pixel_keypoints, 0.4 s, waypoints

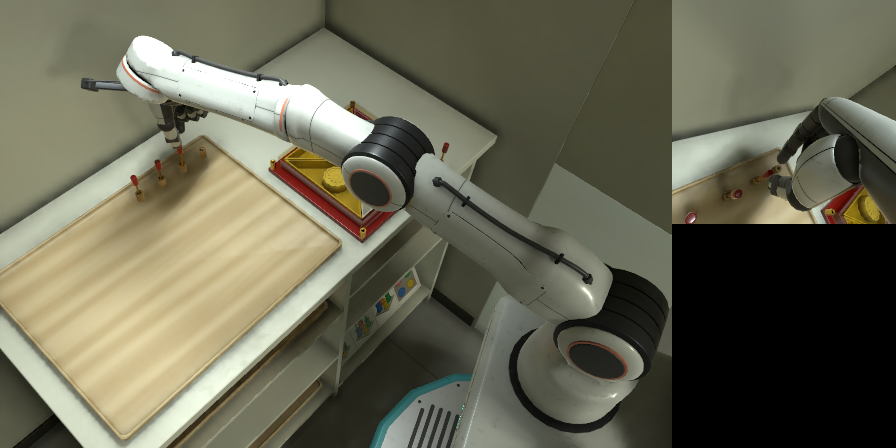R -314 -182 1259, -7 63 78, 7 -77 63, 7, tips 21 46 176, 22 87 178, 9 61 105, -14 57 94, -30 55 84. Base. Camera 1044, 4 -58 -81

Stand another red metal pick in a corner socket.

R333293503339372501343355504t500500500i500499500m500500500r500500500l500500500
